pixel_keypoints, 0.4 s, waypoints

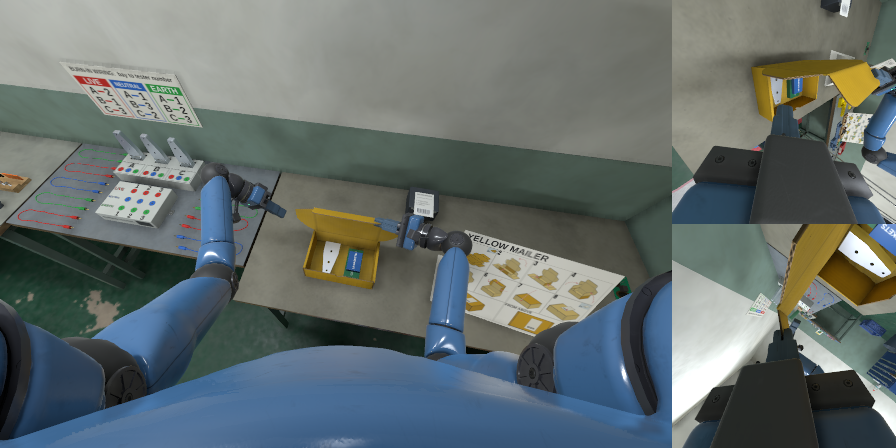R 132 -5 797, -82 -27 50, -15 95 28, 2. L -179 -36 853, 70 43 58, 65 -3 -76, 0. Base. Camera 944, 0 -52 -86

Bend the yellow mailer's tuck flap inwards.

R575535542541504517540507522 L412455500 B500500500
